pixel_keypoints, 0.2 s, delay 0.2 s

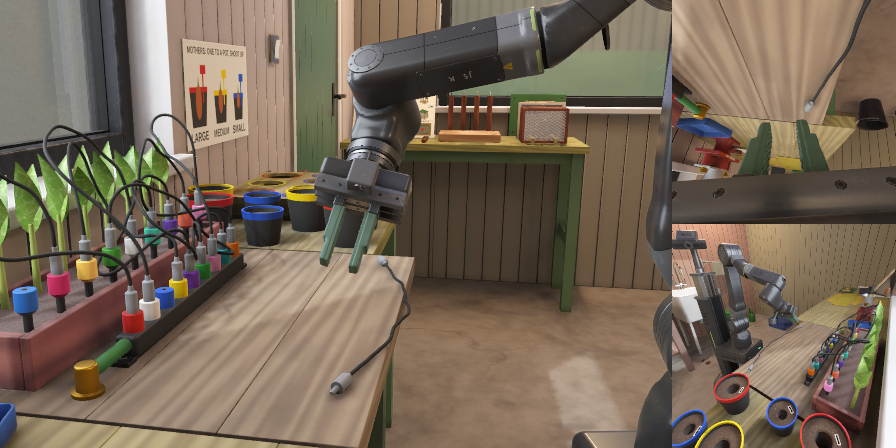R 6 39 777, -29 84 -45, 96 24 -16, 24. Base. Camera 314, 0 -98 -22

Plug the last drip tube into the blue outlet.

R556508450507627432545636417 B500500500
